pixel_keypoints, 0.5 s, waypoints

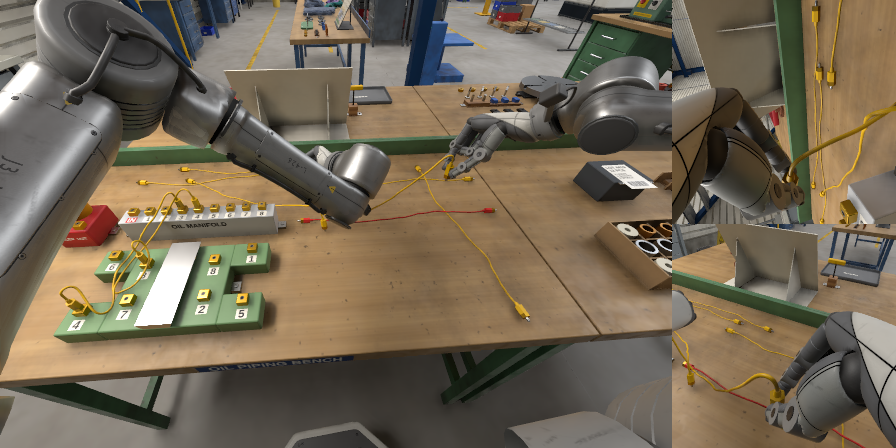R 233 -113 530, -50 68 54, -22 -70 68, 2, tips 16 37 134, 17 62 136, 7 49 68, -11 47 60. L -100 -104 639, -85 27 46, -14 71 -69, 4, tips 15 -32 136, 18 -56 136, 7 -49 68, -11 -47 60. Base. Head -9 46. Camera 536, 0 -69 -72

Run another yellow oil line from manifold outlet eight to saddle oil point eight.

R664334500616418504612411496t495520493i503481492m500500500r500499500 L500406500457438504459431496t503475493i504520492m500500500r500500500 B500500500
